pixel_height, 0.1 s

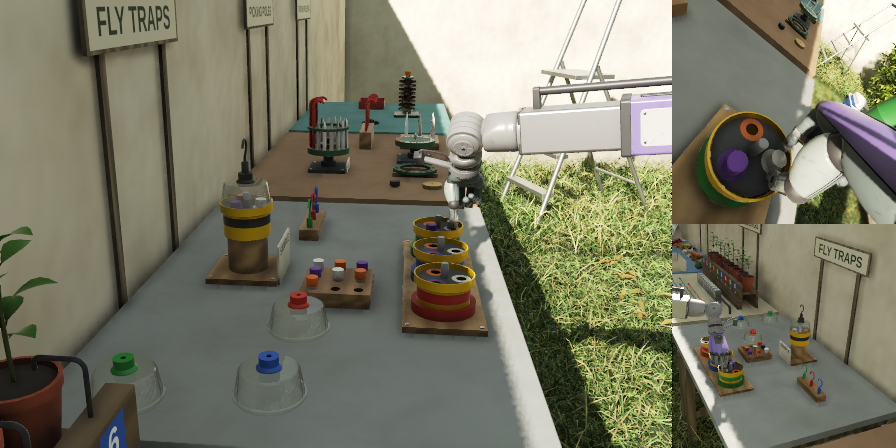R 247 435 1389, -2 100 -2, 21 2 98, 7, tips 14 28 122, 15 67 123, 7 32 70, -7 28 65, -17 30 56. Base. Camera 521, 0 30 95, 100 0 0

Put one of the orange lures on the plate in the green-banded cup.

R451214099500499500507t501496499i500505500m500501509r499502508l500500508
